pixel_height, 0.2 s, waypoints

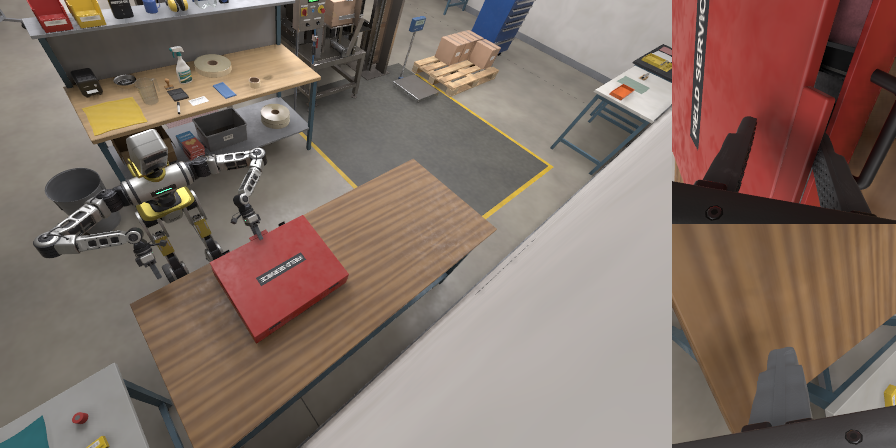R -625 1366 639, 40 76 -51, 47 -64 -60, 0. L -216 1370 889, 45 69 -57, -43 72 54, 44. Base. Camera 1512, 11 80 59, 99 -13 0

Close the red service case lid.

R158275147500500500500 L258237137500500500504 B500500500
